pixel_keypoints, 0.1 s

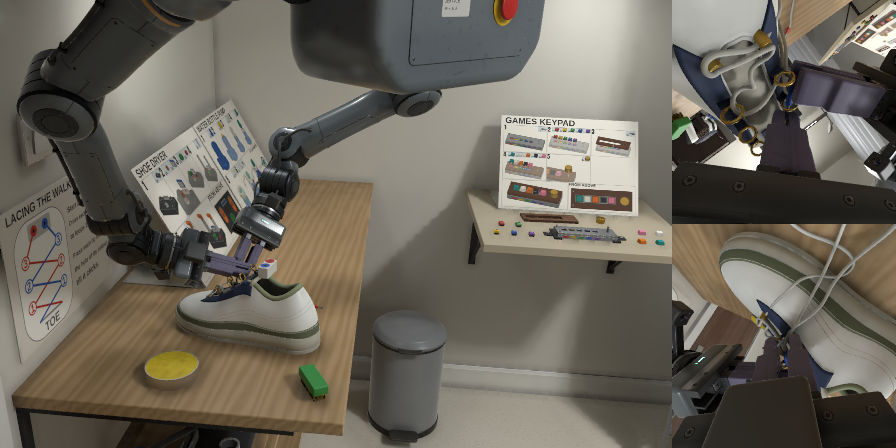R -190 93 1243, -34 86 -39, 83 47 30, 13. L -180 87 1197, 91 27 33, 13 -91 38, 2. Base. Camera 648, 3 -93 -36

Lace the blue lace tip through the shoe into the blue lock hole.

R430483504 L343543499406561499404573501 B500500500
